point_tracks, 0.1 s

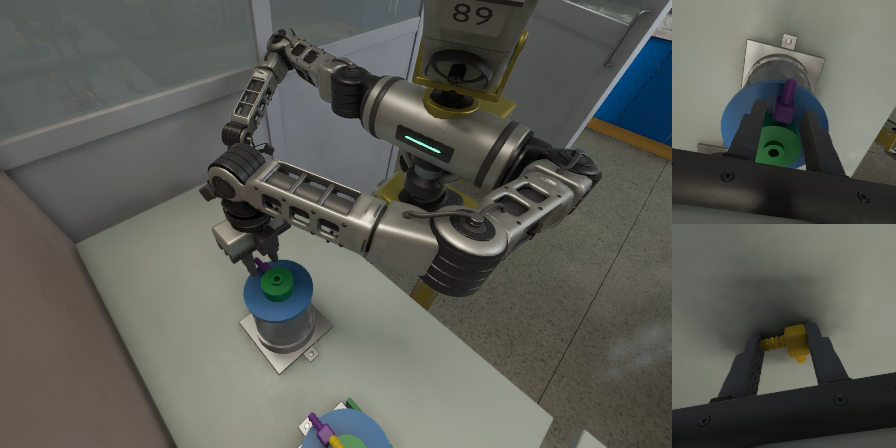R -262 -89 952, -4 66 75, 79 48 -38, 41. L -134 69 564, -3 66 75, 72 -51 47, 34. Base. Camera 684, 4 -66 -75
0: (242.6, 162.8, 0.861)
1: (243.2, 189.8, 0.963)
2: (256.9, 198.6, 0.940)
10: (250.1, 216.8, 0.473)
11: (273.7, 252.6, 0.576)
12: (248.8, 269.4, 0.551)
base: (0.000, 0.000, 0.000)

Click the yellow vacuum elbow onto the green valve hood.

0: (242.6, 162.8, 0.861)
1: (247.7, 192.7, 0.956)
2: (252.4, 195.7, 0.948)
10: (250.0, 216.9, 0.473)
11: (273.6, 252.6, 0.576)
12: (248.8, 269.4, 0.551)
